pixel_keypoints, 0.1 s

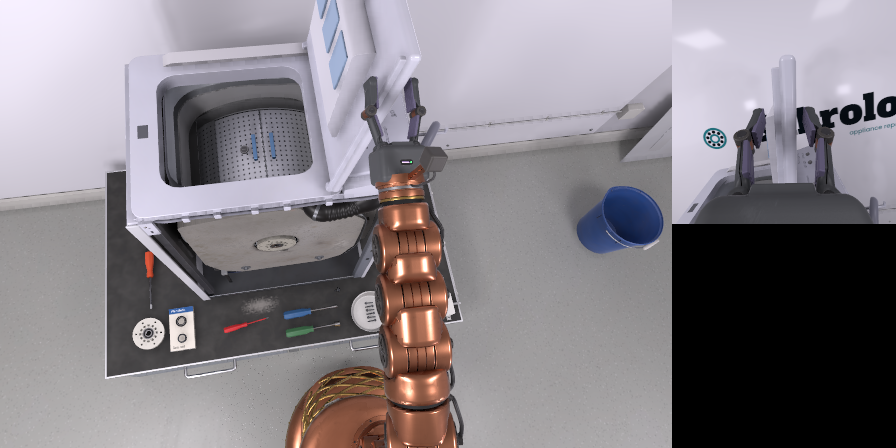R 78 -190 645, -8 -100 5, 95 -7 29, 49. Camera 2045, 8 -34 -94

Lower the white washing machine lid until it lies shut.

R561412505544287512563288494
